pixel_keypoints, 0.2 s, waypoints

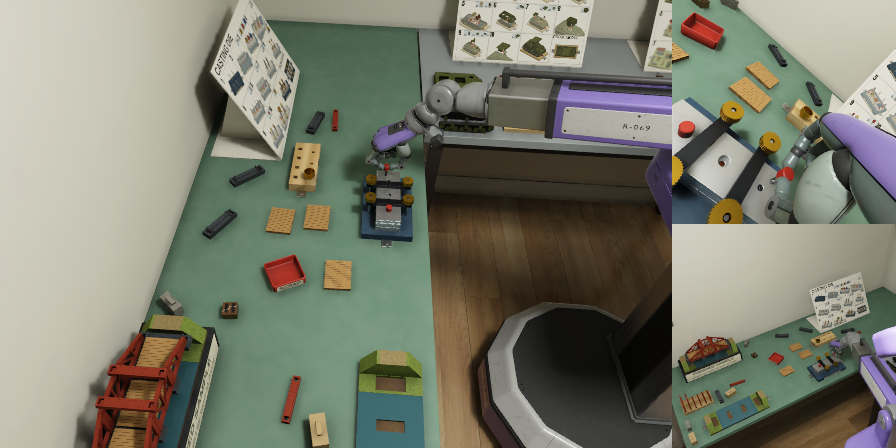R 122 -131 1315, 0 68 73, -100 -3 2, 0, tips 18 35 104, 19 59 104, 7 33 76, -8 29 69, -17 31 61. Base. Camera 975, 2 -66 -75

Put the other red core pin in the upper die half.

R556364500558423500547423500t500502498i501496498m500500501r500500498l501500501 B500500500
